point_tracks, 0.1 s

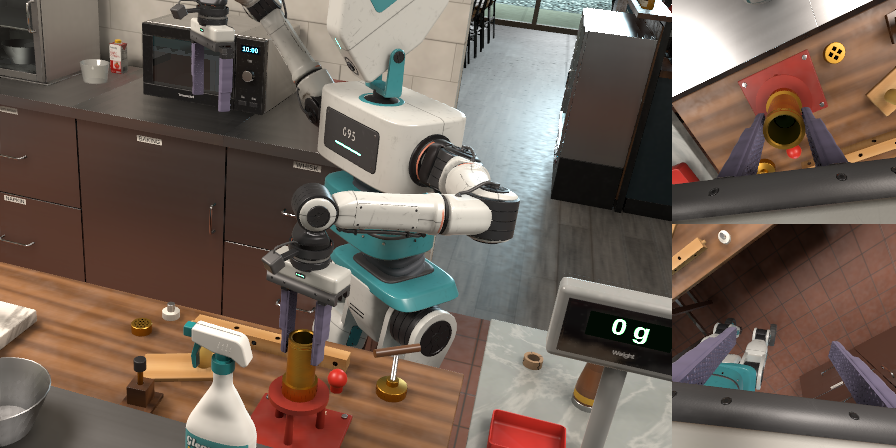R -284 -287 1694, -9 90 42, -55 -40 74, 128. L -56 208 1237, -9 90 42, -85 -29 44, 49. Camera 885, 9 -90 -42
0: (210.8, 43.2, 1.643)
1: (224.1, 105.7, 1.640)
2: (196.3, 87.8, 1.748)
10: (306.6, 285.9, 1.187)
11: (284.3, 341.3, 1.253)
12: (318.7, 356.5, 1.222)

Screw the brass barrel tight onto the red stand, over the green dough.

0: (210.8, 43.3, 1.643)
1: (224.1, 105.7, 1.640)
2: (196.3, 87.8, 1.748)
10: (306.6, 285.9, 1.187)
11: (281.5, 339.7, 1.256)
12: (321.8, 358.2, 1.219)
